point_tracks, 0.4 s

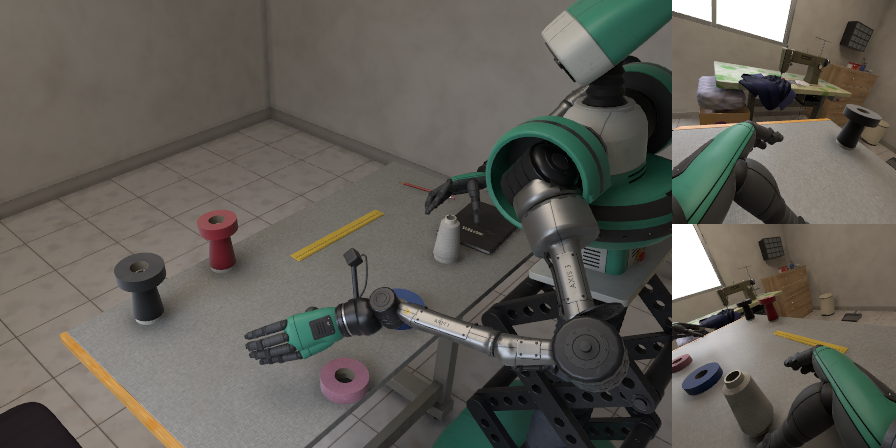R 288 -26 1514, -30 89 -34, -95 -26 17, 96, tips 15 -14 122, 20 104 125, 4 107 125, -12 108 121, -28 104 102. L -108 194 1141, -59 21 78, 75 -21 63, 96, tips 15 16 121, 21 -106 124, 4 -111 124, -13 -110 120, -28 -106 101. Camera 1615, 1 -85 -53
0: (463.5, 170.7, 1.554)
1: (475.3, 218.8, 1.504)
2: (429.1, 206.6, 1.523)
3: (0.015, -0.014, 0.122)
4: (0.020, 0.104, 0.125)
5: (0.004, 0.107, 0.125)
6: (-0.012, 0.108, 0.121)
7: (-0.028, 0.104, 0.102)
10: (313.1, 321.8, 1.048)
11: (301.2, 317.6, 1.177)
12: (250.6, 337.7, 1.105)
13: (0.015, 0.016, 0.121)
14: (0.021, -0.106, 0.124)
15: (0.004, -0.111, 0.124)
16: (-0.013, -0.110, 0.120)
17: (-0.028, -0.106, 0.101)

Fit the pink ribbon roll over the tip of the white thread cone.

0: (463.6, 170.5, 1.554)
1: (475.3, 218.6, 1.504)
2: (429.1, 206.3, 1.523)
4: (0.021, 0.107, 0.123)
5: (0.004, 0.108, 0.124)
7: (-0.028, 0.105, 0.102)
10: (361.6, 342.9, 0.984)
11: (339.7, 338.3, 1.112)
12: (291.6, 363.2, 1.034)
13: (0.015, 0.017, 0.121)
14: (0.021, -0.110, 0.122)
15: (0.004, -0.110, 0.123)
16: (-0.013, -0.111, 0.120)
17: (-0.029, -0.110, 0.098)
